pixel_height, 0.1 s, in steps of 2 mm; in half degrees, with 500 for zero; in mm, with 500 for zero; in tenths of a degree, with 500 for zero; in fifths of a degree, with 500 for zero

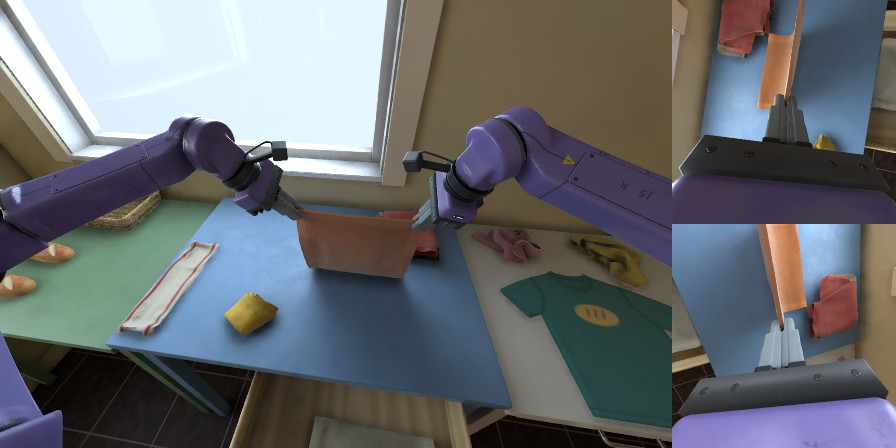R 170 327 375, -21 92 34, 14 -32 94, 4. L -85 329 411, 58 80 19, -13 32 -94, 3. Base. Head 9 41. Camera 1452, 0 66 75, 100 0 0

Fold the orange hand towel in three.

R420236553495500501502 L293225552495500501498
